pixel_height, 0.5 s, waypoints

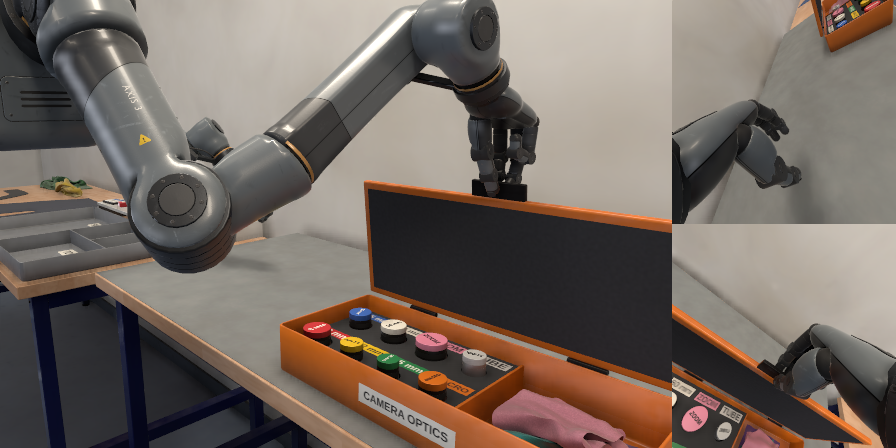R 215 98 712, 9 99 8, 73 -12 67, 3, tips 17 35 124, 24 55 125, 6 55 125, -13 41 58. L -211 254 1272, 4 100 -1, -96 4 28, 54, tips 17 -11 123, 27 -82 125, 6 -82 125, -13 -40 67. Camera 397, 0 21 98, 100 0 0

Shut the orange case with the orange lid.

R475193288514500485497t501506498i500497499m500496499r500500500 L248215142500500500501t500500500i500500500m500500500r500500500
